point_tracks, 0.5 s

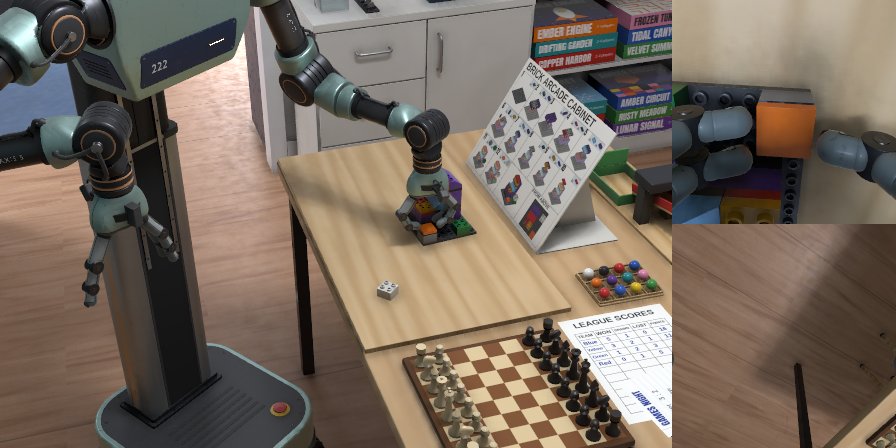R -310 73 1355, 3 84 54, 64 -44 64, 126, tips 0 -75 146, 12 74 147, -12 74 147. L 197 7 1939, 6 84 54, -94 23 -25, 33, tips 0 26 129, 12 -24 130, -12 -24 130. Base. Camera 1107, -3 -84 -54
0: (116.2, 203.7, 1.290)
1: (90.1, 295.2, 1.308)
2: (166.0, 249.5, 1.401)
3: (0.000, -0.075, 0.146)
4: (0.012, 0.074, 0.147)
5: (-0.012, 0.074, 0.147)
10: (426.3, 178.0, 1.875)
11: (415.2, 229.1, 1.933)
12: (437.6, 223.5, 1.946)
13: (0.000, 0.026, 0.129)
14: (0.012, -0.024, 0.130)
15: (-0.012, -0.024, 0.130)
base: (0.000, 0.000, 0.000)

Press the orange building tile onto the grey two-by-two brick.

0: (116.0, 203.7, 1.290)
1: (90.0, 295.2, 1.309)
2: (166.0, 249.5, 1.401)
10: (427.4, 176.5, 1.873)
11: (415.6, 227.3, 1.931)
12: (436.6, 222.6, 1.944)
13: (0.000, 0.021, 0.129)
14: (0.012, -0.020, 0.130)
15: (-0.012, -0.020, 0.130)
